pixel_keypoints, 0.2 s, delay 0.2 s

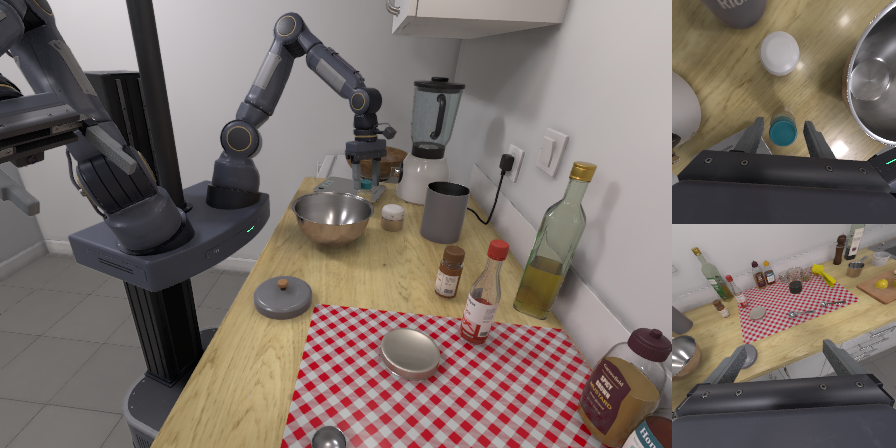R -302 -52 408, 77 64 2, -38 48 -79, 110. L 88 -117 989, 4 94 33, -82 22 -53, 57. Camera 430, 5 -89 -44

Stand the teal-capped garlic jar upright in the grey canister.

R168336500 L529375500527439515532437485
